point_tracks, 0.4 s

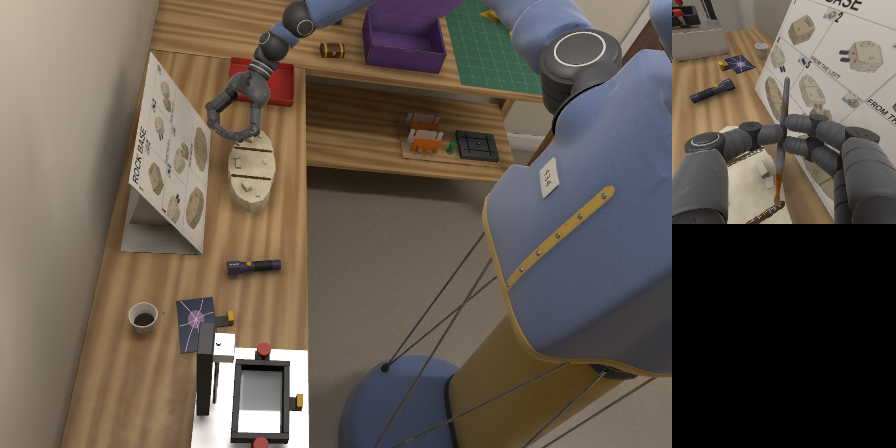R -284 -221 1529, -48 88 -3, -87 -47 14, 1, tips 0 -13 159, 15 10 160, -15 10 160. Base. Camera 1290, 18 -58 -79
0: (245.4, 94.1, 1.532)
1: (225.9, 137.4, 1.527)
2: (218.8, 133.6, 1.530)
3: (0.000, -0.013, 0.159)
4: (0.015, 0.010, 0.160)
5: (-0.015, 0.010, 0.160)
base: (0.000, 0.000, 0.000)

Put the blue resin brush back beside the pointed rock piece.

0: (253.6, 91.7, 1.532)
1: (233.9, 134.9, 1.526)
2: (227.1, 131.3, 1.529)
3: (0.000, 0.005, 0.145)
4: (0.015, -0.007, 0.149)
5: (-0.015, -0.002, 0.154)
